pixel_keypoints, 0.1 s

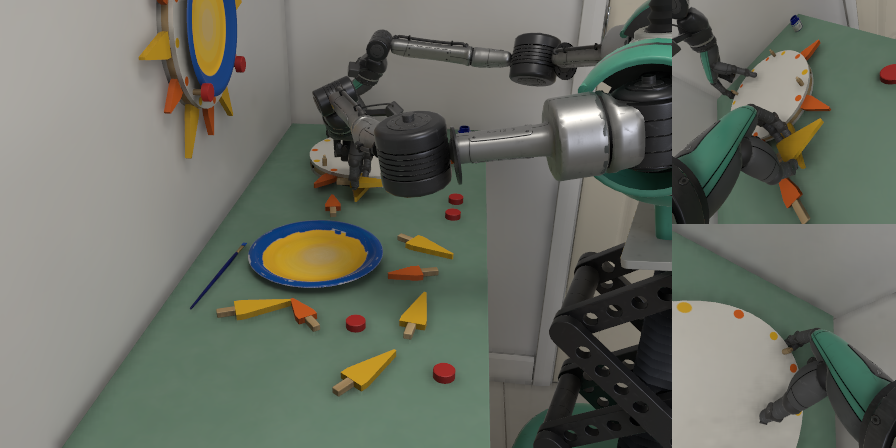R 39 -208 1637, 21 91 37, -85 -2 52, 96, tips 16 -12 123, 23 106 124, 7 106 125, -10 40 66, -21 39 60. L 44 -91 1383, 2 89 45, -27 44 -86, 33, tips 15 -23 124, 24 -71 125, 6 -71 125, -10 -41 57, -21 -40 52. Base. Camera 603, -3 -89 -46

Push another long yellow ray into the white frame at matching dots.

R505291500537364500495368500t500500501i501499500m500499500r500500499l500500500 L548336513544428518550418507t501489498i499506499m500506498r500499499l500500500 B500500500
